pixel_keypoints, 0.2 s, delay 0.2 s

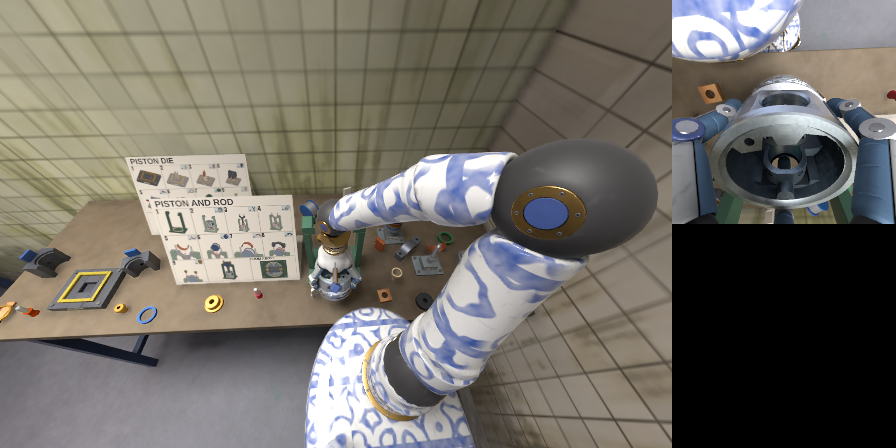R -2 147 646, 0 64 77, -87 -38 32, 99, tips 0 -59 147, 52 30 147, -46 26 147. Base. Camera 751, 0 -63 -78

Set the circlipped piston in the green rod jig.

R498536518514581522483559511t500536494i454474488m542476485 B500500500
